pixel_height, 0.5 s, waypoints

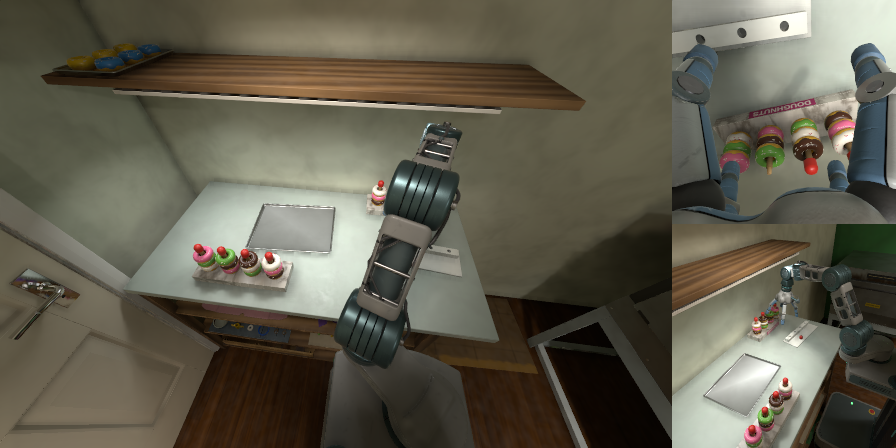R 259 539 578, 2 99 17, -41 -15 90, 160, tips 0 -93 157, 94 0 158, 0 93 157, -94 0 157. Base. Camera 707, 0 75 66, 100 0 0

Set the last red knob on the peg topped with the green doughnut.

R410220138500500500469t500521499i481500500m500480499r519500500 B500500500
